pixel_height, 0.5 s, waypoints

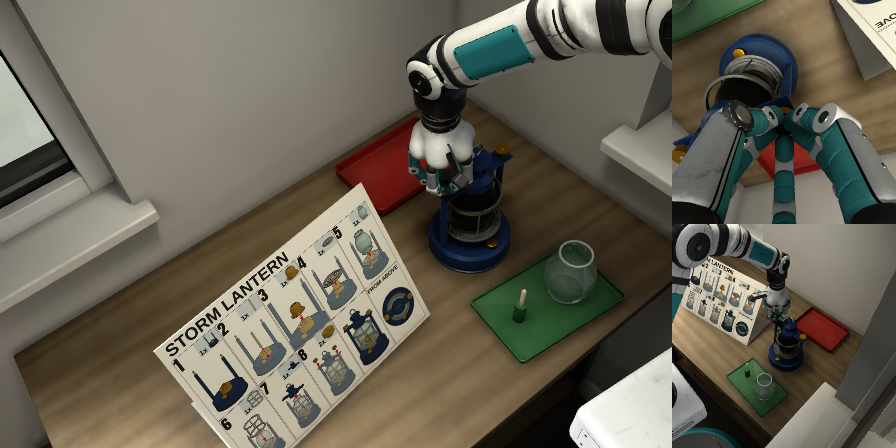R 86 833 728, 5 100 4, -72 1 69, 14, tips 0 -15 147, 11 -2 144, 9 12 146, -9 13 147, -15 -5 147. Base. Camera 1065, -9 78 61, 99 12 0

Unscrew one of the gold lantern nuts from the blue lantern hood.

R444183225493382495499t500500499i512491507m500500500r500500499l501501499 B500500500
